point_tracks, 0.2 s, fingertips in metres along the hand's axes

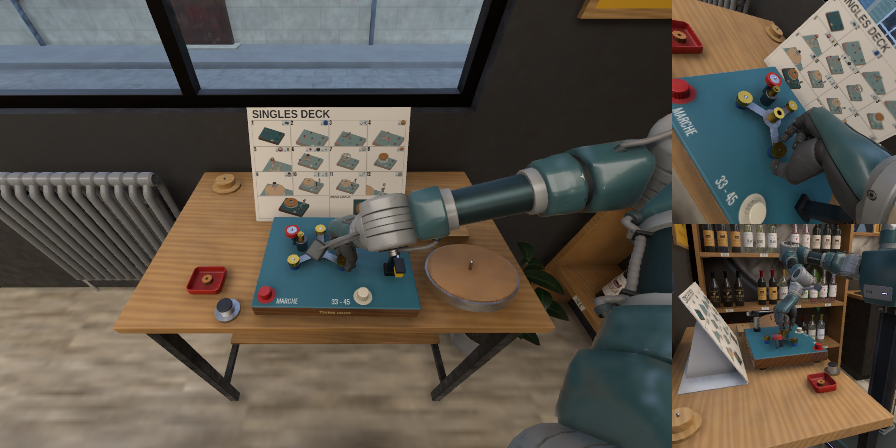R 15 74 572, 1 70 71, -43 -64 64, 18, tips 15 23 124, 15 71 125, 6 43 74, -10 40 66, -21 39 59. Base. Camera 1342, 0 -70 -71
0: (342.8, 217.2, 0.487)
1: (346.2, 263.8, 0.560)
2: (338.3, 250.9, 0.585)
3 thumb: (0.015, 0.023, 0.124)
4 index: (0.015, 0.071, 0.125)
5 middle: (0.006, 0.043, 0.074)
6 ring: (-0.010, 0.040, 0.066)
7 little: (-0.021, 0.039, 0.059)
base: (0.000, 0.000, 0.000)

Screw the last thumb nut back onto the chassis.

0: (343.0, 217.2, 0.487)
1: (346.3, 263.9, 0.560)
2: (338.4, 251.0, 0.585)
3 thumb: (0.016, 0.024, 0.124)
4 index: (0.015, 0.070, 0.125)
